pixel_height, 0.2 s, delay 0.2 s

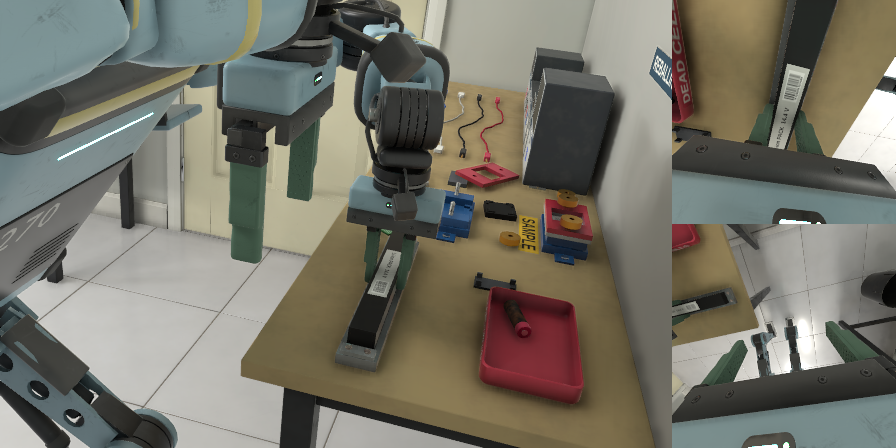R -26 211 463, 0 100 0, -26 0 -97, 110. L 104 413 738, 0 100 0, -97 0 26, 30. Base. Camera 446, 4 42 90, 100 -9 0

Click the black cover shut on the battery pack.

R275210235 L385273036500500500519 B500500500
